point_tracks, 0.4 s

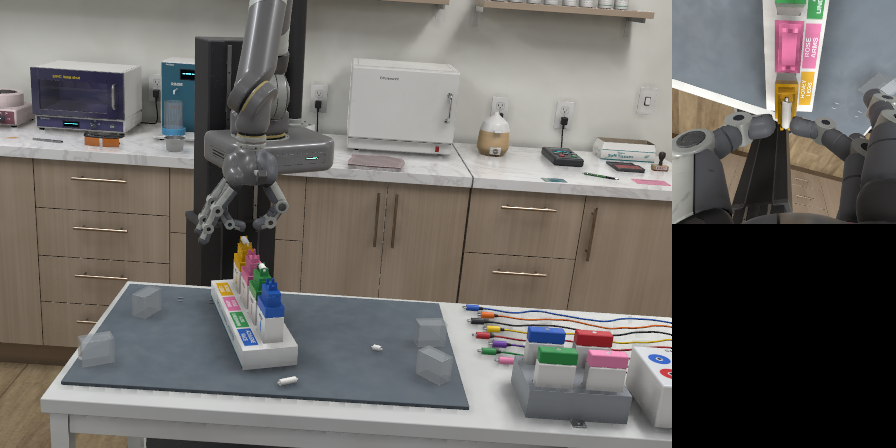R -184 10 1618, -7 95 31, -95 3 -30, 15, tips 0 -22 158, 30 97 176, 0 16 160, -30 97 176. Base. Camera 697, 6 -95 -30
0: (249.3, 172.7, 1.581)
1: (255.6, 227.7, 1.623)
2: (239.3, 228.2, 1.613)
3: (0.000, -0.022, 0.158)
4: (0.030, 0.097, 0.176)
5: (0.000, 0.016, 0.160)
6: (-0.030, 0.097, 0.176)
base: (0.000, 0.000, 0.000)

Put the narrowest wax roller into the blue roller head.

0: (281.9, 168.4, 1.534)
1: (288.6, 224.2, 1.582)
2: (269.6, 226.3, 1.561)
3: (0.000, -0.024, 0.158)
4: (0.030, 0.123, 0.158)
5: (0.000, 0.022, 0.160)
6: (-0.030, 0.123, 0.158)
